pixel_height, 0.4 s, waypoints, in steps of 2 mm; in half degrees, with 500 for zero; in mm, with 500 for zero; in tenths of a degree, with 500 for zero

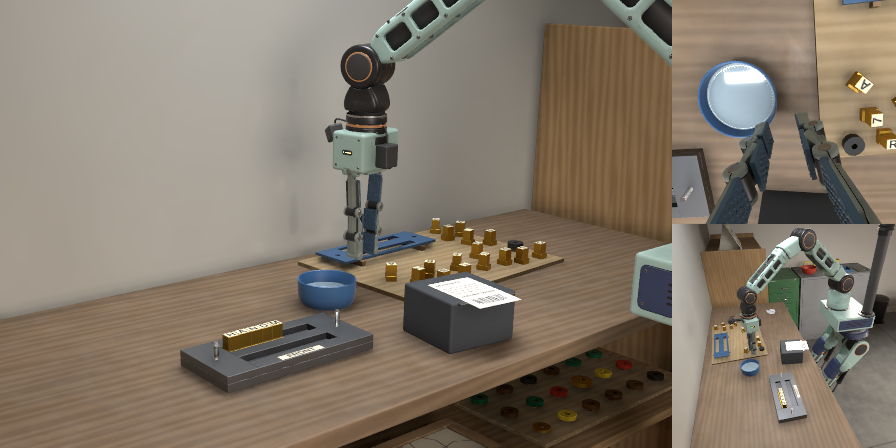R 51 400 1447, 0 100 1, 61 0 79, 28. Base. Camera 1298, 1 25 97, 100 -2 0

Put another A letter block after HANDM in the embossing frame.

R386242438500427499500 B500500500
